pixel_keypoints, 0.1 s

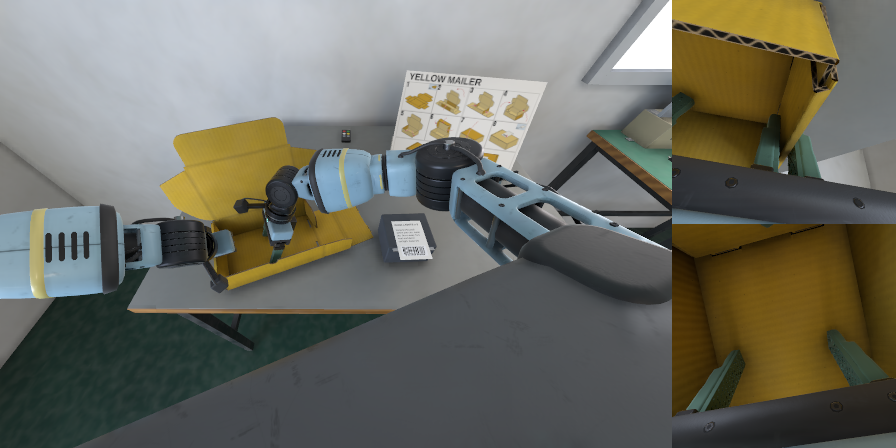R -180 61 614, -35 68 64, -37 -73 57, 88. L -298 67 569, -21 16 96, -93 27 -25, 10. Base. Head -21 52. Camera 539, 0 -61 -79

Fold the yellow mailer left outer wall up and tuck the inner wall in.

R443493522439561521431515519 L369536534380542529390537525 B500500500
